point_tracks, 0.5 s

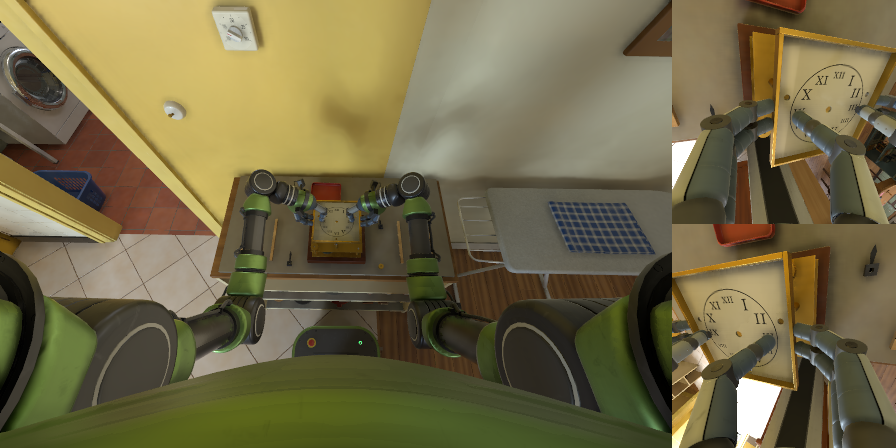R 74 -14 869, -33 42 85, 94 17 28, 19, tips 0 -18 146, 12 18 147, -12 18 146. L -68 -17 870, 33 43 84, 94 -13 -30, 19, tips 0 18 146, 12 -18 147, -12 -18 146. Base. Head 0 63. Camera 953, 0 -45 -89
0: (372.7, 201.5, 0.768)
1: (351.4, 217.8, 0.864)
2: (362.0, 219.8, 0.875)
3: (0.000, -0.018, 0.146)
4: (0.012, 0.018, 0.147)
5: (-0.012, 0.018, 0.146)
10: (299.2, 200.0, 0.769)
11: (320.2, 217.1, 0.864)
12: (309.8, 218.7, 0.876)
13: (0.000, 0.018, 0.146)
14: (0.012, -0.018, 0.147)
15: (-0.012, -0.018, 0.146)
base: (0.000, 0.000, 0.000)
head: (0.001, 1.099)

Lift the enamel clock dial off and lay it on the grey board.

0: (361.0, 200.1, 0.768)
1: (342.8, 217.4, 0.865)
2: (349.4, 218.4, 0.872)
4: (0.012, 0.003, 0.141)
5: (-0.012, 0.002, 0.141)
10: (289.7, 201.6, 0.766)
11: (310.4, 218.2, 0.863)
12: (304.1, 219.4, 0.870)
14: (0.012, -0.002, 0.142)
15: (-0.012, -0.003, 0.141)
